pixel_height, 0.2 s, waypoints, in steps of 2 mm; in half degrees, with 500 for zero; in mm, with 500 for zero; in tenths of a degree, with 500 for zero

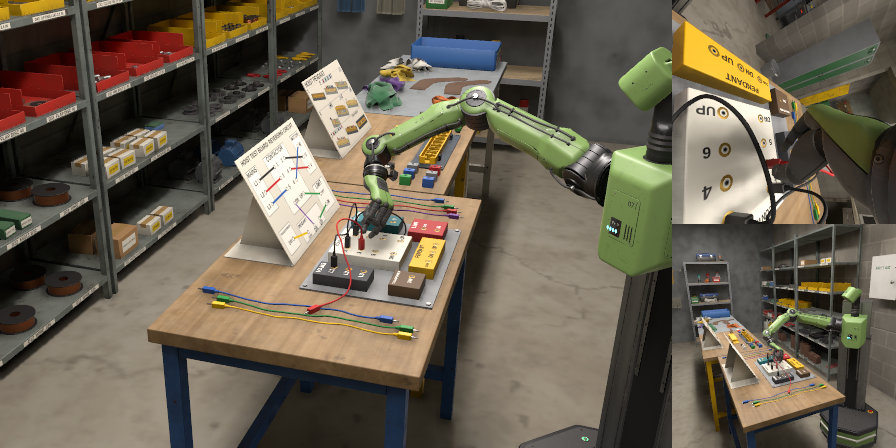R 92 795 1801, -42 85 -30, 46 -9 -89, 13, tips 15 28 125, 15 67 125, 7 44 74, -10 40 66. Base. Camera 1676, 0 40 92, 100 -1 0

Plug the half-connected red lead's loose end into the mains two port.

R371223449501498491501t500500500i500500500m500500501r500500500 B500500500
